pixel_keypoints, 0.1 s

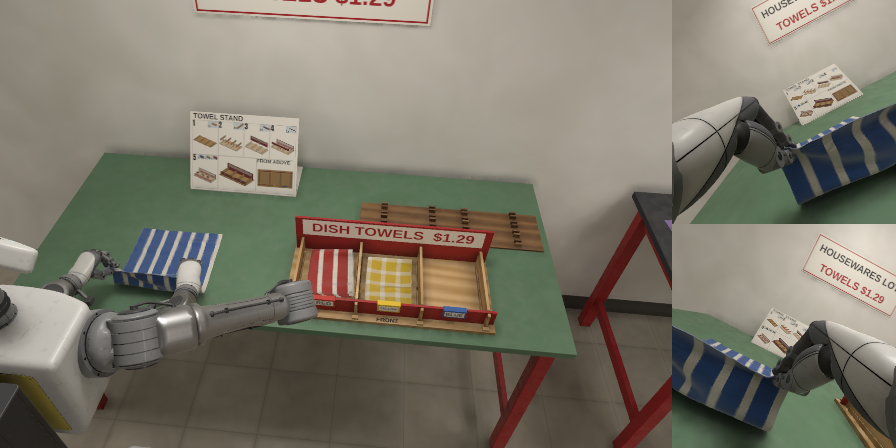R -454 150 1626, -16 11 98, 9 -99 13, 0, tips 17 39 135, 25 52 135, 7 53 137, -11 52 132. L -696 131 1641, 26 15 96, -10 99 -12, 0, tips 17 -39 135, 26 -53 135, 7 -53 136, -11 -52 132. Base. Camera 1363, 1 -72 -70

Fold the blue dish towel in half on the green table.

R351550507354564505355554506t503524491i497488496m499492496r500500500 L253538506278554504280544505t502480493i497510496m499506497r500500500 B500500500
